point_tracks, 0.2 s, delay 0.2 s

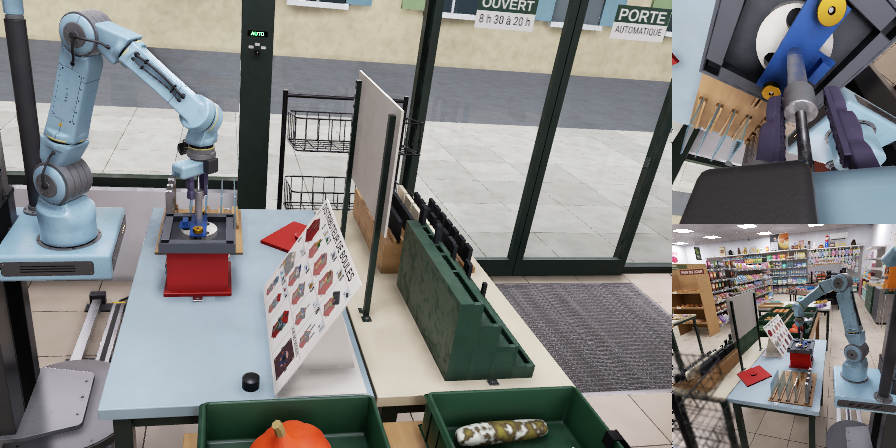R -338 -84 1475, -9 90 42, -58 30 -76, 31. Base. Camera 1625, 9 -90 -42
0: (200.4, 143.9, 1.425)
1: (208.4, 187.1, 1.495)
2: (193.2, 192.2, 1.456)
base: (0.000, 0.000, 0.000)

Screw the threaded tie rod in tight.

0: (200.6, 143.9, 1.425)
1: (203.9, 188.6, 1.483)
2: (198.0, 190.6, 1.468)
